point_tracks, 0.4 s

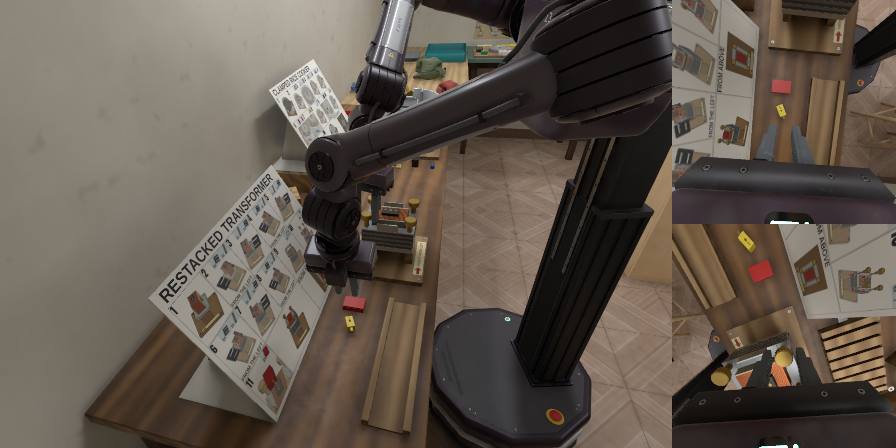R 70 -22 858, 6 82 57, -86 -25 45, 34. L 20 116 686, 13 64 75, 96 10 -25, 20. Base. Camera 629, -6 -82 -57
0: (364.8, 165.7, 0.790)
1: (376.0, 216.1, 0.846)
2: (355.1, 210.4, 0.870)
10: (338.3, 247.6, 0.595)
11: (356.8, 288.2, 0.681)
12: (335.7, 285.0, 0.691)
base: (0.000, 0.000, 0.000)

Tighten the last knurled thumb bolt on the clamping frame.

0: (364.5, 165.5, 0.789)
1: (376.1, 210.5, 0.864)
2: (354.3, 215.7, 0.851)
10: (338.2, 247.3, 0.595)
11: (356.7, 288.0, 0.681)
12: (335.6, 284.8, 0.691)
